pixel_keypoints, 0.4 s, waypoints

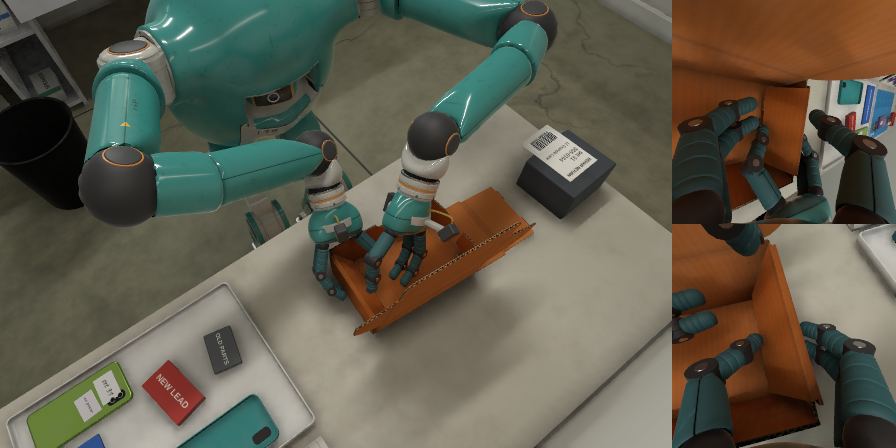R 28 104 823, 27 93 27, -94 31 -13, 38, tips 0 -32 145, 12 24 146, -12 24 146. L 82 87 765, -24 90 37, -67 12 -73, 55, tips 0 36 145, 12 -36 146, -12 -35 146. Base. Camera 794, -5 -51 -86

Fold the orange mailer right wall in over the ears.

R497492500530582500500597501t500505501i500500500m500500500 L572478500534588498564573502t500501500i500500500m500500500
